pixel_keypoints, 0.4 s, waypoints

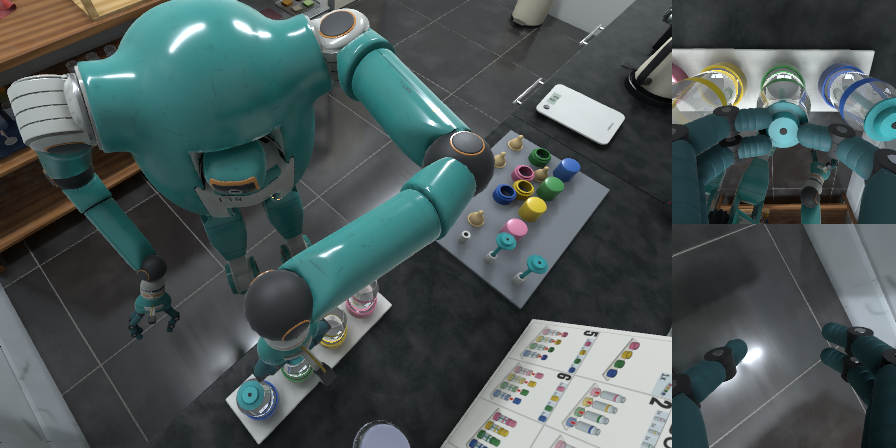R -537 314 1042, -22 84 49, -89 3 -45, 61, tips 0 -39 145, 12 39 146, -12 39 146. L -69 206 568, -4 52 85, -74 56 -38, 18, tips 0 18 129, 12 -17 131, -12 -16 131. Base. Camera 1536, 3 -51 -86

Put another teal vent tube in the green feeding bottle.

R318612500332653498306659502t500500500i500500500m500500500 L451662511451696514462682504t500496498i500504499m500504499 B500500500
